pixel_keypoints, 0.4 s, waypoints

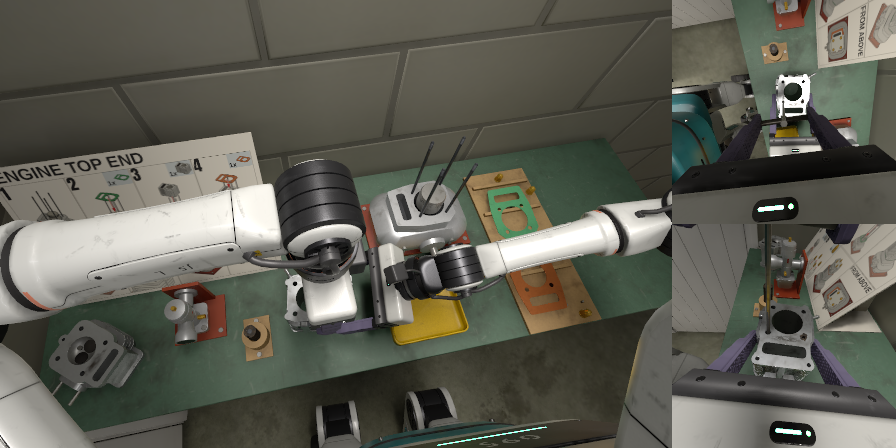R -23 146 645, -80 31 51, -6 -89 44, 98. L -17 100 492, -2 43 90, -19 -89 42, 83. Base. Camera 708, 1 -44 -90

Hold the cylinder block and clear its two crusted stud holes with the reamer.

R543593498489657501486573494 L487565511504565500470644518 B500500500
